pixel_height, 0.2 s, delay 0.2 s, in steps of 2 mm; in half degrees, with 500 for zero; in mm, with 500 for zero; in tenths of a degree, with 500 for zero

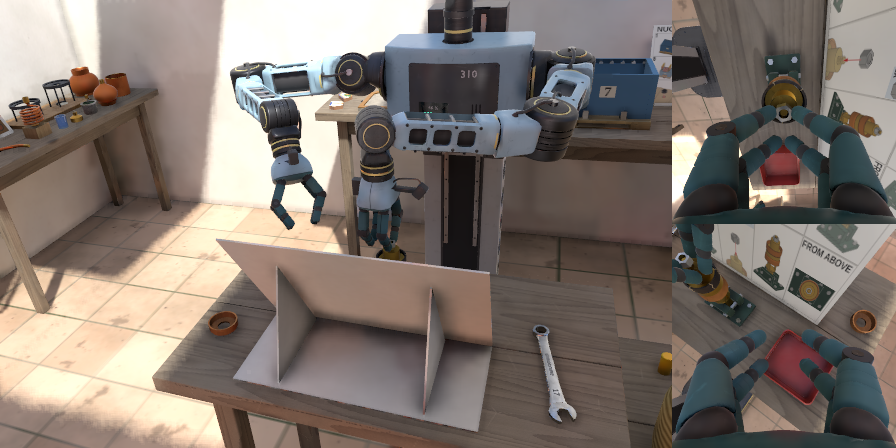R -117 546 985, 15 82 -56, -96 0 -27, 36, tips 19 -26 131, 19 26 131, -19 26 131, -19 -26 131. L 38 555 899, 0 100 1, -42 1 -91, 14, tips 19 15 131, 19 -15 131, -19 -10 129, -19 9 129. Base. Camera 1503, -4 50 87, 100 9 0

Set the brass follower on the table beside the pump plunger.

R301218479500500500501i500500500m500500500r500500500 L382243474499372500486t500495498i500510497m500503499r500498499 B500500500
